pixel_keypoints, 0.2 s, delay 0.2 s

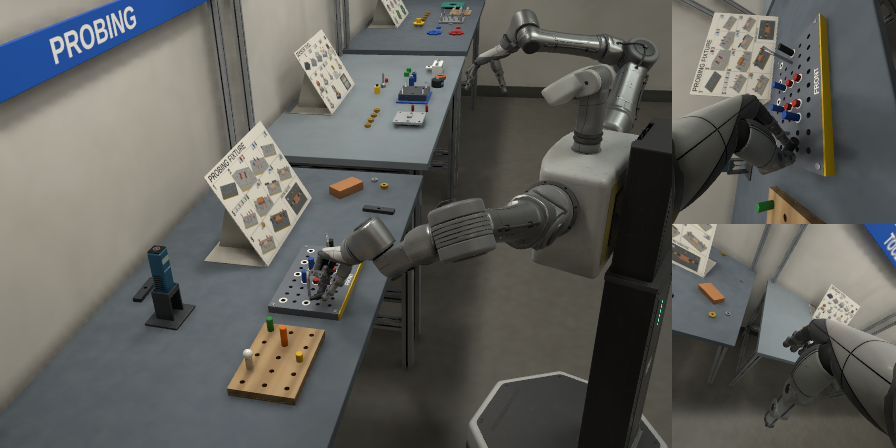R 483 -438 2187, 6 87 48, -81 -24 53, 104, tips 9 -10 133, 25 112 135, 7 113 135, -11 113 131. L -30 165 1653, -40 88 27, 40 43 -81, 4, tips 16 -36 134, 17 -64 136, 7 -47 72, -11 -45 64. Base. Camera 1000, -5 -87 -48

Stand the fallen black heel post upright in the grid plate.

R650241500666300500630293500 L495523482484590496482585491t500495499i500504499m500500500r500501501 B500500500
